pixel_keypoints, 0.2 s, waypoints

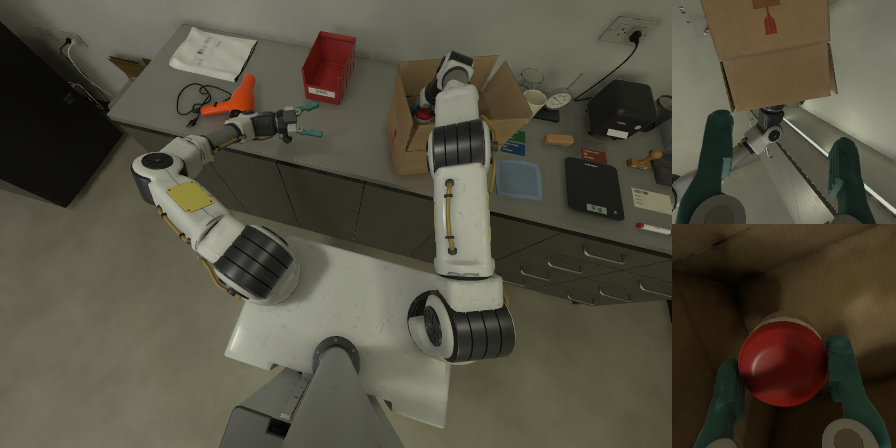R 275 -349 786, -2 6 100, 100 0 2, 60. L -57 -313 759, 98 -13 13, -13 -99 -4, 72. Camera 1609, 0 -38 -92

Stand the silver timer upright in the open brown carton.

R595314556571347548592347546 L440348501
